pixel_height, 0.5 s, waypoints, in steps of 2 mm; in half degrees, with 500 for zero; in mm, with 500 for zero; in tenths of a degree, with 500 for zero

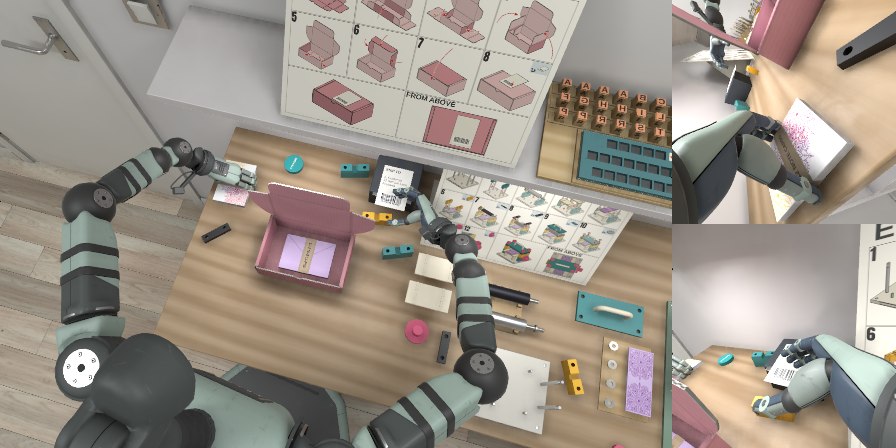R 125 1078 448, -85 49 21, 24 0 97, 68, tips 13 -1 104, 18 80 106, 3 80 105, -11 80 102. L -290 1189 566, 7 98 19, -97 3 23, 81, tips 13 13 102, 18 -88 105, 3 -86 106, -10 -86 102. Base. Camera 1980, -1 94 35, 100 1 0

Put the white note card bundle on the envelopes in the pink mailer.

R394206451500500500499t500500501i500500500m500501500r500500500 L222176441500467499492t500479504i500509503m500506501r500503501 B500500500
